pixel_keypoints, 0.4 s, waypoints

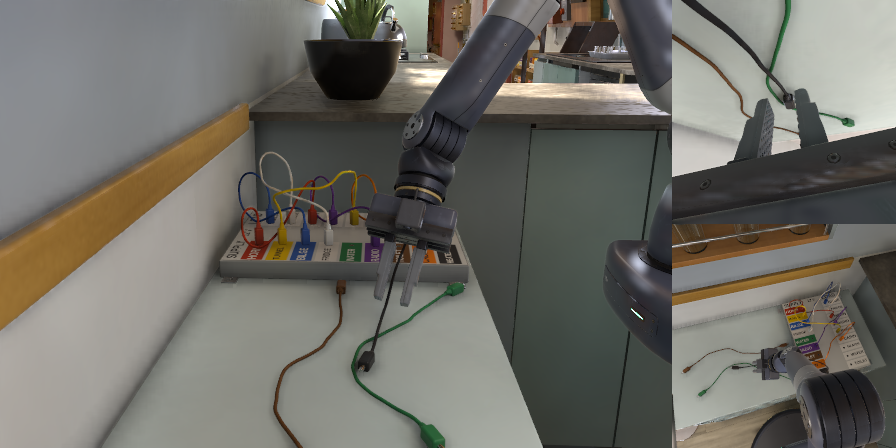R 73 88 838, -28 92 -28, 95 22 -21, 23. Base. Camera 383, 0 -96 -29

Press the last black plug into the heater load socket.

R563500511526615482563622475 B500500500
